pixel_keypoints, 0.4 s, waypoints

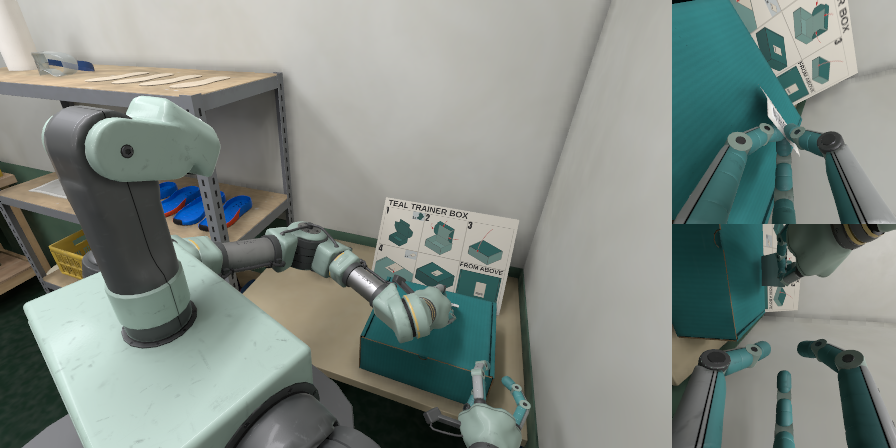R 290 291 659, 39 -42 82, 44 -70 -56, 36, tips 0 -26 146, 23 13 146, -23 13 146. L 259 193 854, 53 8 84, 19 -98 -2, 0, tips 0 8 147, 5 -3 145, -6 -4 146. Base. Camera 800, -1 -86 -51

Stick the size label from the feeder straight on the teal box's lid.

R650817500643738497662720502t500500500i500500500m499500500 L586644510602633509601645507t500487493i489507492m513508491 B500500500
